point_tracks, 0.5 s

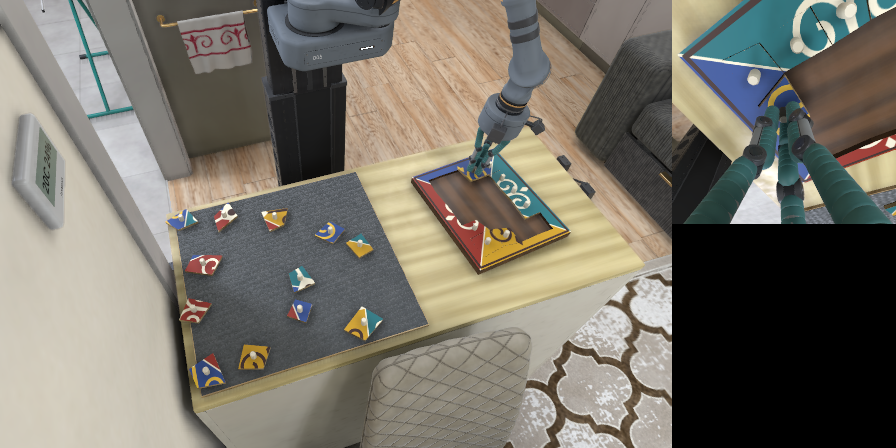R 361 -147 1196, -14 59 79, 57 70 -42, 11. Base. Camera 921, 0 -59 -81
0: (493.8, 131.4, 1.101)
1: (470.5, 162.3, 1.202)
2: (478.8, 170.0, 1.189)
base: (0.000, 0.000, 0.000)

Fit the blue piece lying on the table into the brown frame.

0: (492.9, 133.3, 1.107)
1: (471.2, 165.3, 1.206)
2: (476.6, 170.3, 1.198)
